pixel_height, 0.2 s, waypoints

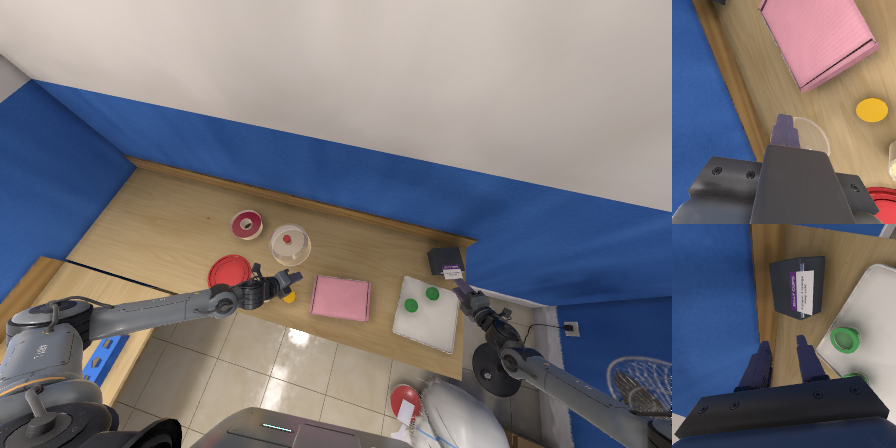R 462 867 131, -14 60 79, 12 80 -58, 36. L -140 836 162, 51 76 40, -64 64 -42, 0. Base. Head 10 66. Camera 1046, 0 91 41, 100 0 0

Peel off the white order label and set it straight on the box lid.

R457285178 L297276209500500500500 B523489456 E500500
